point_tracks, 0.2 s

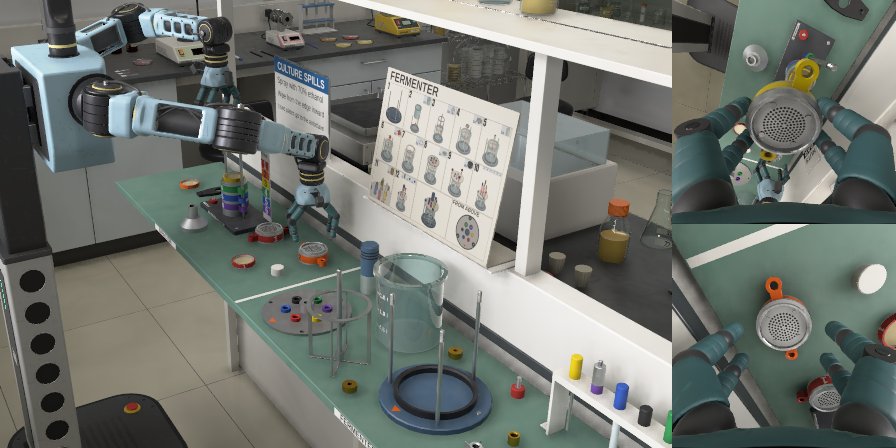R -57 20 2055, 0 91 41, -97 11 -23, 77, tips 18 -46 131, 19 47 131, -19 47 131, -19 -47 131. L -308 -286 2181, -1 91 41, 60 -32 73, 59, tips 19 38 131, 19 -38 131, -19 -37 131, -19 38 131. Base. Camera 925, 0 -91 -41
0: (311.2, 186.0, 2.006)
1: (330.8, 228.9, 2.066)
2: (292.8, 233.1, 2.044)
3: (0.018, -0.046, 0.131)
4: (0.019, 0.047, 0.131)
5: (-0.019, 0.047, 0.131)
6: (-0.019, -0.047, 0.131)
10: (215.9, 69.4, 2.132)
11: (228.7, 111.0, 2.210)
12: (207.5, 117.8, 2.152)
13: (0.019, 0.038, 0.131)
14: (0.019, -0.038, 0.131)
15: (-0.019, -0.037, 0.131)
16: (-0.019, 0.038, 0.131)
base: (0.000, 0.000, 0.000)

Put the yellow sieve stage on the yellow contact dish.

0: (311.2, 185.9, 2.007)
1: (330.9, 228.8, 2.067)
2: (292.8, 233.1, 2.044)
3: (0.018, -0.047, 0.131)
4: (0.019, 0.047, 0.130)
10: (231.2, 70.2, 2.150)
11: (241.8, 112.1, 2.222)
12: (225.1, 117.7, 2.175)
13: (0.019, 0.024, 0.129)
14: (0.019, -0.016, 0.127)
15: (-0.019, -0.016, 0.128)
16: (-0.019, 0.018, 0.128)
